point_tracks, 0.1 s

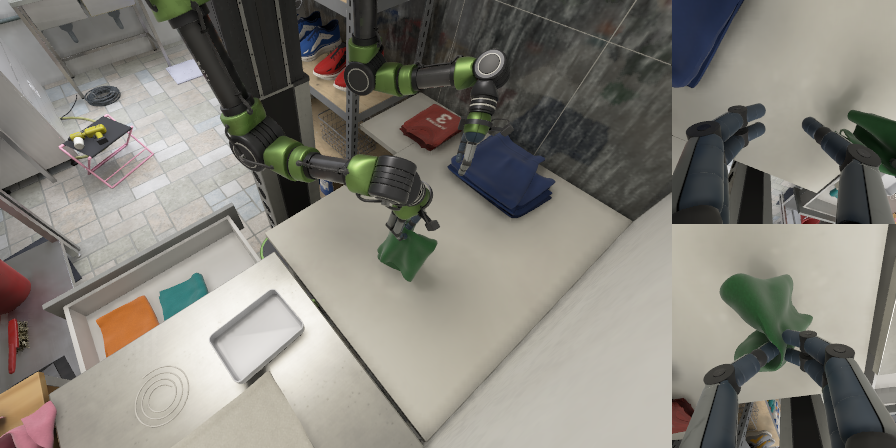R 167 16 774, 2 57 82, -84 46 -29, 2, tips 0 -13 144, 12 6 146, -12 6 146. L 352 -166 869, 0 69 73, -32 69 -65, 40, tips 0 29 145, 12 -28 147, -12 -28 146. Base. Camera 1710, -2 -57 -82
0: (411.3, 198.5, 0.675)
1: (406.2, 227.4, 0.777)
2: (399.4, 231.4, 0.771)
3: (0.000, -0.013, 0.144)
4: (0.012, 0.006, 0.146)
5: (-0.012, 0.006, 0.146)
10: (476.3, 123.3, 0.782)
11: (461.5, 169.3, 0.850)
12: (462.6, 157.0, 0.889)
13: (0.000, 0.029, 0.145)
14: (0.012, -0.028, 0.147)
15: (-0.012, -0.028, 0.146)
base: (0.000, 0.000, 0.000)

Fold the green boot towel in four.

0: (409.1, 200.1, 0.673)
1: (406.4, 227.5, 0.775)
2: (400.1, 231.6, 0.771)
3: (0.000, 0.009, 0.133)
4: (0.012, -0.011, 0.137)
5: (-0.012, -0.012, 0.136)
14: (0.012, -0.029, 0.146)
